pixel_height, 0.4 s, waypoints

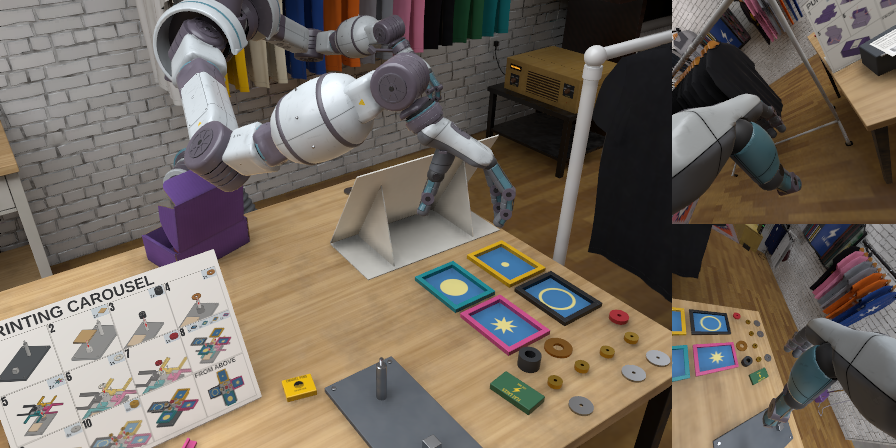R 199 556 946, -5 99 -16, 97 0 -25, 112, tips 22 -8 153, 30 125 155, 5 124 155. L 252 741 2007, 12 99 -2, -71 10 70, 85, tips 22 -6 154, 30 -111 154, 6 -111 154. Base. Camera 907, -2 52 85, 100 4 0

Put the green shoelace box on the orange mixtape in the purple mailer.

R459207353500500499501t500500500m500500500 L418098167500500500501t500499500i500500500m500501500 B560508579
